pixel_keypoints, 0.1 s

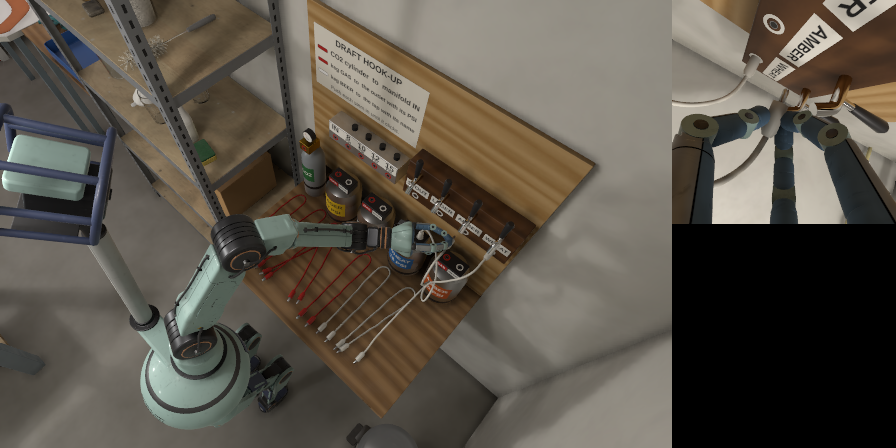R 298 47 1138, 99 6 -11, -6 -54 -84, 6, tips 0 -23 145, 5 1 147, -4 2 146. Base. Camera 1444, 0 -49 -87

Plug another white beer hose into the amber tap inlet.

R568519532610533536613518517t500526486i464481464m533481466 B500500500
